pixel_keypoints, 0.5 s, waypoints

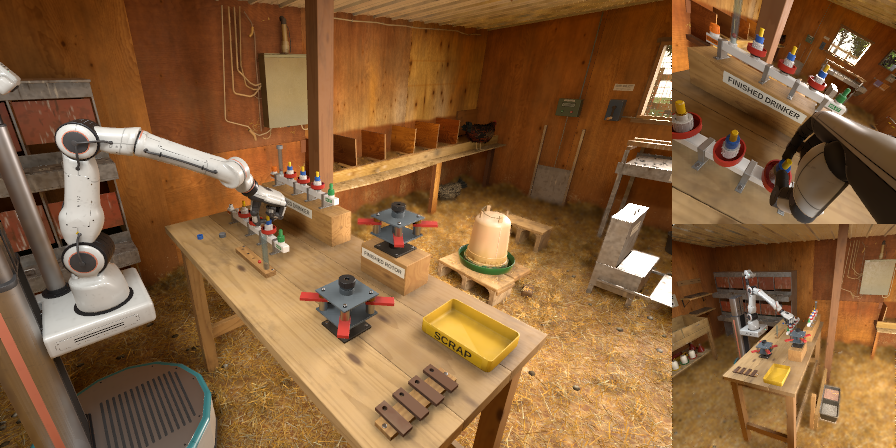R -260 -3 1362, -7 83 55, 77 -30 56, 7, tips 25 46 154, 25 85 156, 9 64 89, -15 61 79, -31 60 72. Base. Camera 1522, 0 -91 -41

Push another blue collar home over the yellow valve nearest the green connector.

R431459501430500504434498499t504530483i506474484m500500501r500500501l501500500 B500500500
